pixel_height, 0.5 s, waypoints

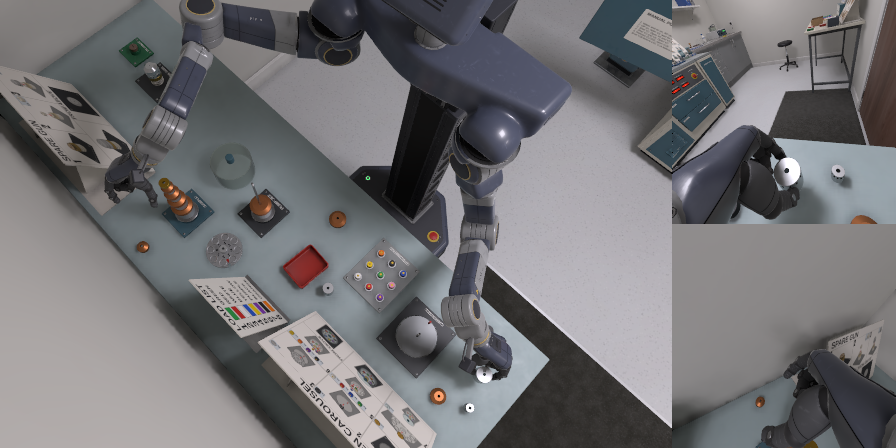R -451 1025 417, -3 94 -35, -99 1 11, 48, tips 15 4 125, 15 89 126, 6 43 74, -10 41 66, -21 39 59. L 353 1227 55, -9 92 -38, -97 0 23, 19, tips 14 -22 124, 17 -68 125, 6 -44 67, -10 -40 59, -21 -40 54. Base. Camera 1300, 0 94 33, 100 0 0

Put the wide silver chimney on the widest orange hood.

R133199275500500500501t500500500i500500500m500500500r500500500l501501499 L439381107500538501485t504477494i501522493m500499495r499498497l500499497
